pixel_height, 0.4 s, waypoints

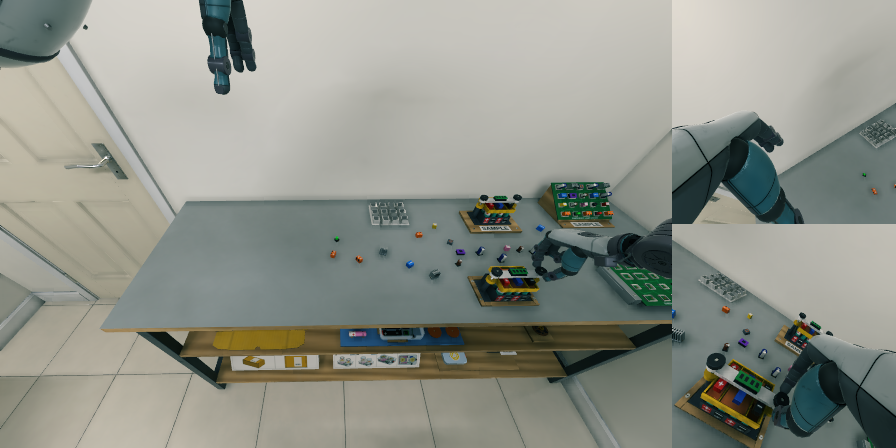R 557 535 378, 0 100 0, -2 0 100, 9, tips 21 37 153, 23 79 155, 9 54 80. L -168 96 466, 0 100 0, 2 0 -100, 119, tips 21 14 152, 30 -130 154, 6 -130 154. Base. Camera 648, 0 70 72, 100 0 0

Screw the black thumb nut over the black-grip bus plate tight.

R543268114500500500507t498495500i502504500m500501503 L234069553 B500500500
